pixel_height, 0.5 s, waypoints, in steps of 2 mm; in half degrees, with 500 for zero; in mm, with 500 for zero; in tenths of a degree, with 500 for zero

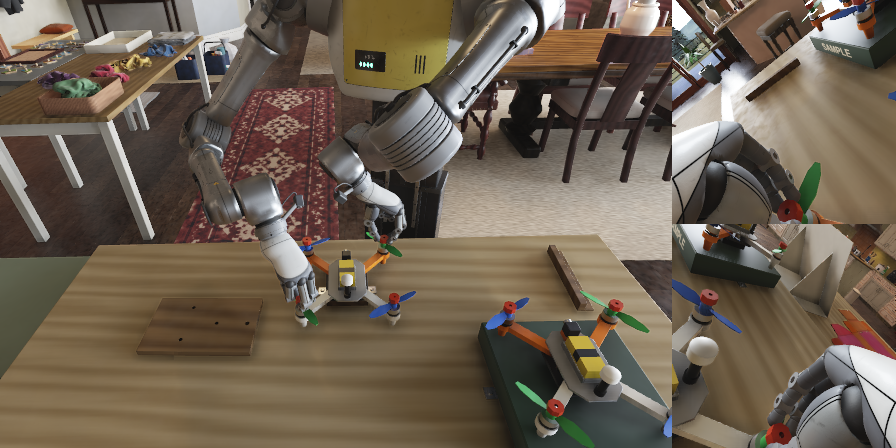R -92 629 594, 0 100 0, 55 0 -83, 13, tips 16 36 134, 26 65 135, 6 65 135, -11 46 60. L 101 627 792, 0 100 0, -100 0 4, 14, tips 16 -35 133, 26 -65 135, 7 -65 135, -11 -46 60. Base. Camera 1532, -2 59 80, 100 3 0

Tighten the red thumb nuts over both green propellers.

R300297453500500500487t498515495i498492497m500493497r500499500 L383236453500500500486t499488496i499505498m500507497r500500500 B500500500
